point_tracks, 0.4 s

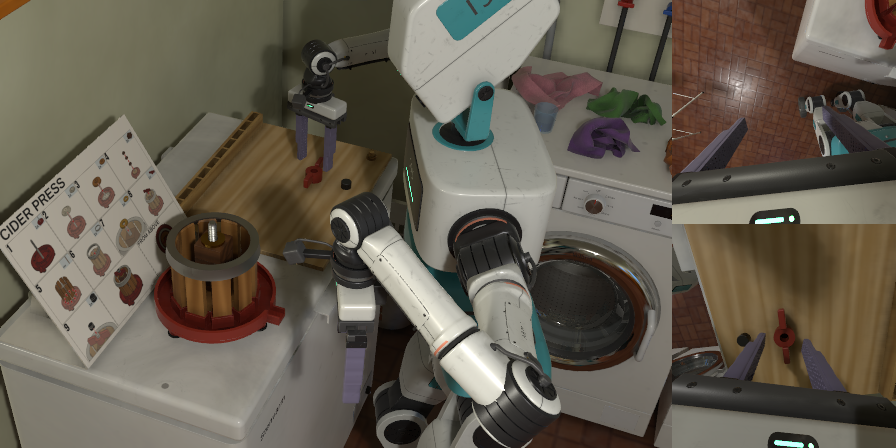R -48 -148 2093, -4 79 62, -81 -39 44, 62. L 18 198 1345, -5 78 62, -5 -62 78, 128. Base. Camera 1243, 5 -79 -62
0: (315.6, 113.0, 2.019)
1: (328.5, 164.7, 2.075)
2: (299.7, 151.8, 2.111)
10: (352.2, 297.8, 1.271)
11: (344.5, 322.3, 1.403)
12: (350.4, 396.5, 1.287)
base: (0.000, 0.000, 0.000)

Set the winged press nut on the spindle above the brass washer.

0: (315.1, 125.7, 2.039)
1: (327.7, 176.6, 2.095)
2: (299.3, 163.5, 2.131)
10: (352.0, 297.8, 1.271)
11: (344.4, 322.3, 1.403)
12: (350.3, 396.5, 1.287)
